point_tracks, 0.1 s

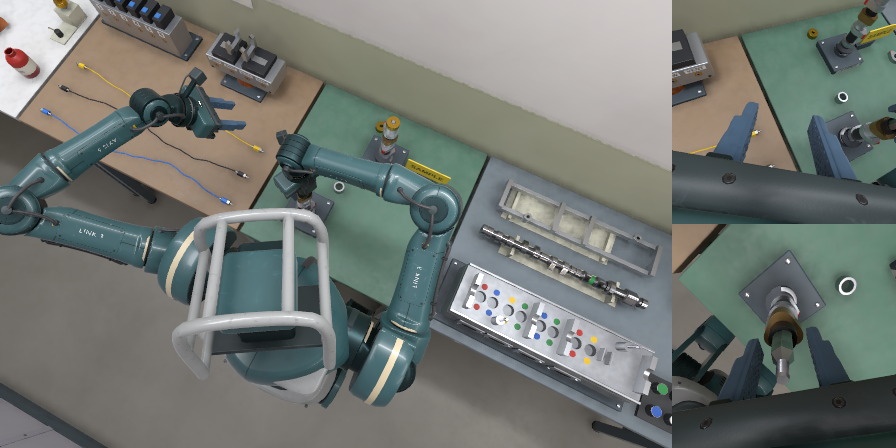R -83 -87 1028, 0 27 96, 78 -61 17, 44. L -242 -259 980, 61 -13 78, 49 84 -23, 50. Base. Camera 1162, 0 -27 -96
0: (297.4, 169.3, 0.912)
1: (291.5, 195.8, 1.022)
2: (311.8, 180.6, 1.033)
10: (188.8, 110.3, 0.886)
11: (239.9, 125.9, 0.972)
12: (227.2, 102.8, 0.988)
base: (0.000, 0.000, 0.000)

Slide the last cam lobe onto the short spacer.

0: (295.8, 161.2, 0.870)
1: (289.8, 189.7, 0.980)
2: (311.0, 173.9, 0.991)
10: (188.8, 110.4, 0.886)
11: (239.8, 126.0, 0.971)
12: (227.1, 102.9, 0.988)
